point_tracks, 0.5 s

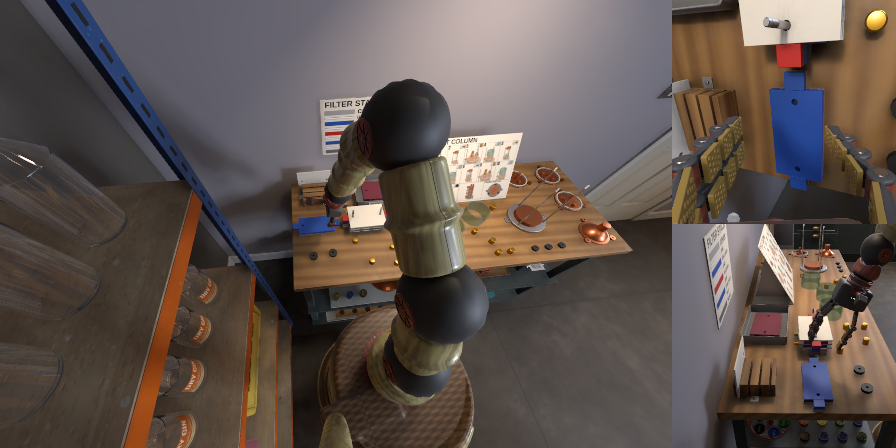R -28 -43 982, -13 20 97, 9 98 -19, 81. Base. Camera 924, 0 -56 -83
0: (331.6, 204.0, 0.865)
1: (327.0, 200.3, 0.991)
2: (329.2, 224.6, 0.972)
base: (0.000, 0.000, 0.000)

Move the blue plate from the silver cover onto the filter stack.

0: (314.2, 194.3, 0.909)
1: (314.5, 200.5, 1.042)
2: (316.9, 224.6, 0.980)
